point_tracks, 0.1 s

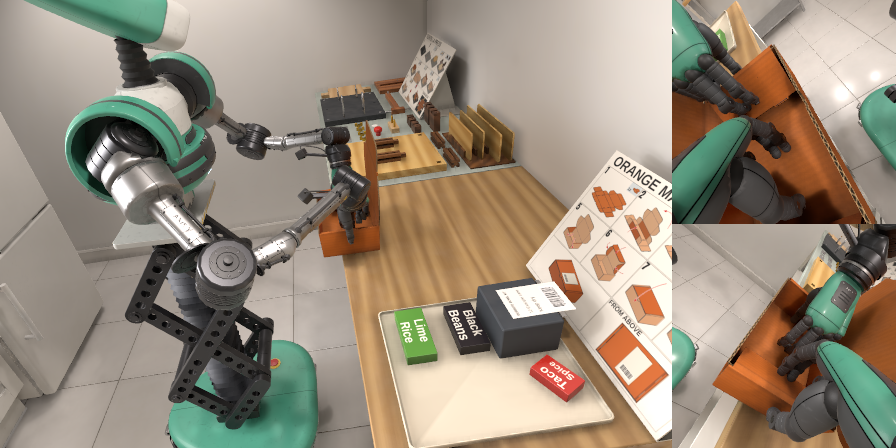R 36 25 1096, 12 84 53, -6 -53 85, 41, tips 15 25 124, 23 81 126, 6 82 126, -10 40 66, -22 39 60. L 20 -25 1234, 9 75 66, -17 -64 75, 52, tips 15 -13 124, 24 -80 126, 6 -81 125, -10 -40 66, -22 -39 59. Base. Camera 1549, -12 -83 -54
0: (343.7, 191.0, 1.032)
1: (350.2, 239.7, 1.070)
2: (348.2, 226.3, 1.122)
3: (0.015, 0.025, 0.124)
4: (0.023, 0.081, 0.126)
5: (0.006, 0.082, 0.126)
6: (-0.010, 0.040, 0.066)
7: (-0.022, 0.039, 0.060)
10: (338.4, 179.9, 1.155)
11: (339.8, 206.6, 1.261)
12: (344.4, 222.4, 1.207)
13: (0.015, -0.013, 0.124)
14: (0.024, -0.080, 0.126)
15: (0.006, -0.081, 0.125)
16: (-0.010, -0.040, 0.066)
17: (-0.022, -0.039, 0.059)
base: (0.000, 0.000, 0.000)

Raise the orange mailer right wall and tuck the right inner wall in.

0: (343.7, 190.4, 1.041)
1: (350.3, 239.9, 1.069)
2: (348.5, 228.8, 1.121)
3: (0.015, 0.027, 0.124)
4: (0.024, 0.081, 0.126)
5: (0.006, 0.081, 0.126)
7: (-0.021, 0.039, 0.060)
10: (338.9, 183.1, 1.162)
11: (340.0, 208.4, 1.269)
12: (344.6, 224.6, 1.218)
13: (0.015, -0.014, 0.124)
14: (0.023, -0.079, 0.126)
15: (0.006, -0.080, 0.125)
17: (-0.021, -0.039, 0.059)
